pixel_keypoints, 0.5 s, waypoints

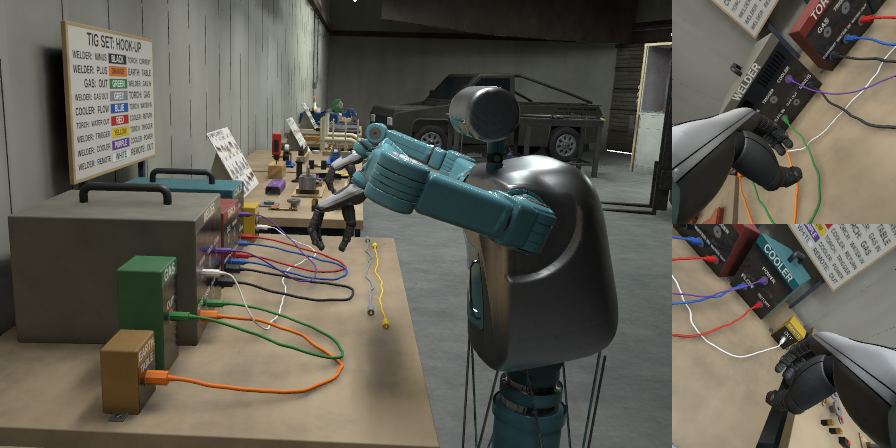R 16 -110 2153, -6 94 32, -100 -7 2, 29, tips 15 25 125, 24 69 125, 7 69 125. L -9 45 1426, -8 100 5, 100 8 -2, 29, tips 15 -25 124, 24 -69 126, 6 -69 126. Base. Camera 1324, 3 -98 -21

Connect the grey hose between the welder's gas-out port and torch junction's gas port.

R506396500512450500496448500t500500500i500500500m500500500 L499447500507531500483528500t501500500i500500500m500500500 B410440501
